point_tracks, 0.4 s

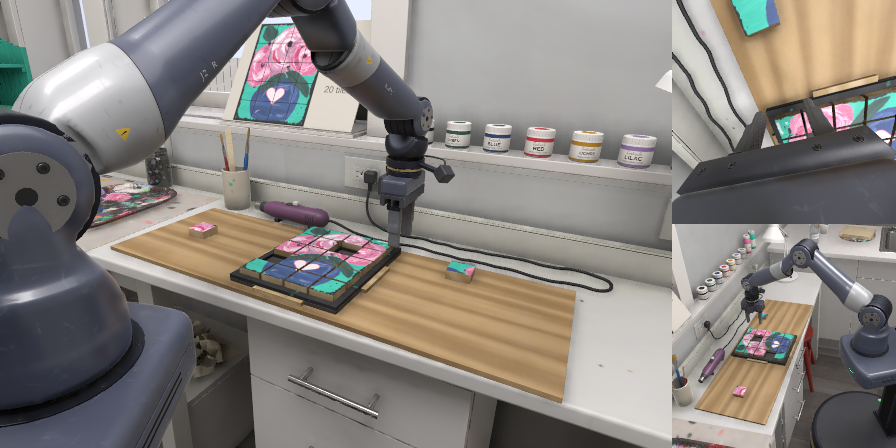R 124 21 843, -1 93 36, -48 31 -82, 56. Base. Camera 381, 1 -94 -35
0: (403.4, 173.1, 0.800)
1: (406.2, 227.4, 0.874)
2: (391.9, 240.3, 0.812)
base: (0.000, 0.000, 0.000)

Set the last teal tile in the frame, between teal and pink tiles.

0: (456.2, 183.6, 0.755)
1: (453.8, 239.7, 0.830)
2: (443.5, 254.6, 0.767)
